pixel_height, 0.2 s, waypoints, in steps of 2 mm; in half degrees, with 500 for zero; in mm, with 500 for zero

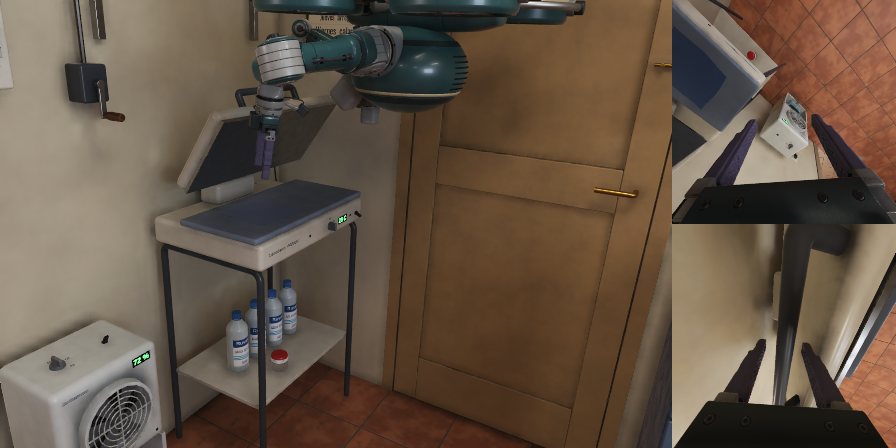R -214 191 1780, -47 88 7, 77 45 -46, 52. L -172 315 1287, -14 98 10, 31 14 -94, 80. Camera 1456, 1 33 94, 100 -3 0

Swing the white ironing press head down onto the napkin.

R267092633500500500492
